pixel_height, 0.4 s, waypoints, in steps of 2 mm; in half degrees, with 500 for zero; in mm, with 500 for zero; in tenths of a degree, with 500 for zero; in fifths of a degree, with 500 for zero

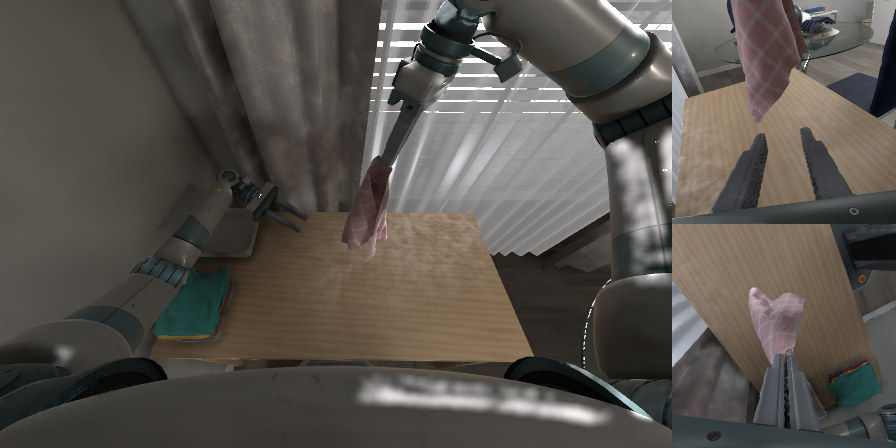R 104 289 363, -21 98 0, -59 -13 -80, 2. L -118 606 433, 86 37 -35, -37 -1 -93, 40. Base. Head 0 54. Camera 1592, 0 82 58, 100 0 0

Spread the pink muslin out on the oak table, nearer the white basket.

R385165649507467497499 L300220496500505498504 B500500500
